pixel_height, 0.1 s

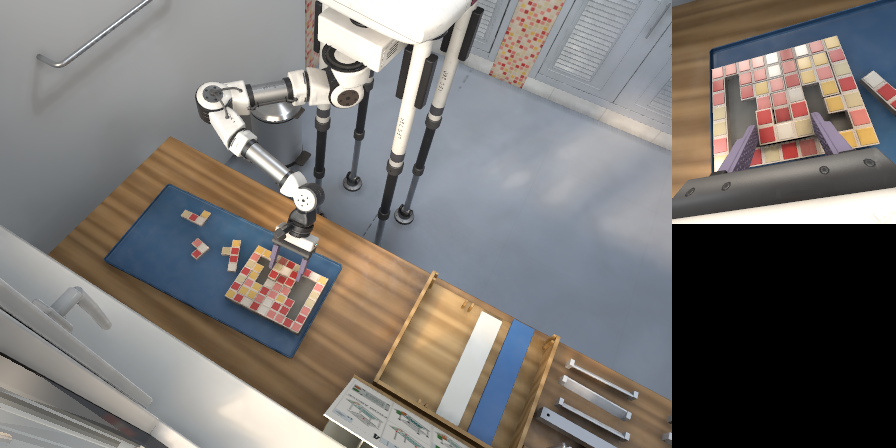R -75 1220 587, -27 80 -54, -89 0 45, 73. Base. Camera 1263, 4 85 52, 100 -5 0

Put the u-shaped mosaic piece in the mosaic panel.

R285270039500500500494
